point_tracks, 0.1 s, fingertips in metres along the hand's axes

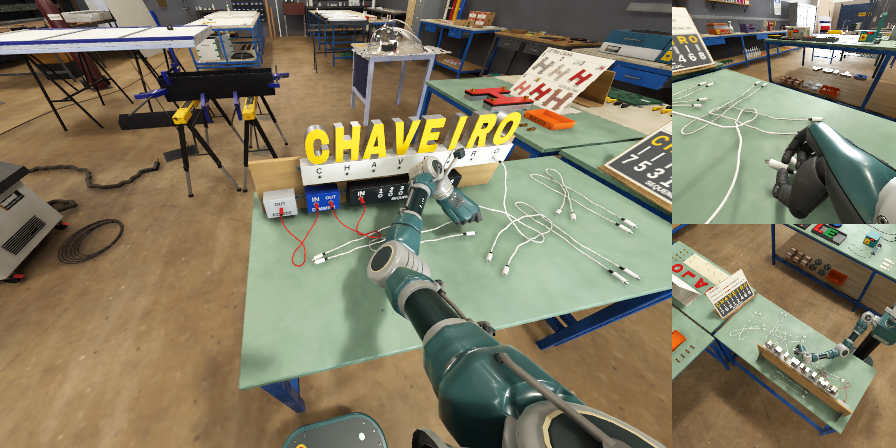R 418 -26 719, 52 34 79, 52 61 -60, 2, tips 17 34 107, 18 56 108, 6 45 64, -10 41 58, -22 41 52. Base. Head -11 46. Camera 548, 0 -70 -72
0: (462.8, 199.0, 0.624)
1: (462.5, 213.0, 0.725)
2: (468.3, 216.9, 0.712)
3 thumb: (0.017, 0.034, 0.107)
4 index: (0.018, 0.056, 0.108)
5 middle: (0.006, 0.045, 0.064)
6 ring: (-0.010, 0.041, 0.058)
7 little: (-0.022, 0.041, 0.052)
base: (0.000, 0.000, 0.000)
head: (-0.200, 0.799)

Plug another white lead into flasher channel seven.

0: (462.6, 199.1, 0.625)
1: (462.5, 213.2, 0.725)
2: (468.0, 216.9, 0.713)
3 thumb: (0.018, 0.038, 0.105)
4 index: (0.019, 0.052, 0.106)
5 middle: (0.006, 0.044, 0.065)
6 ring: (-0.010, 0.043, 0.057)
7 little: (-0.021, 0.041, 0.052)
head: (-0.199, 0.799)
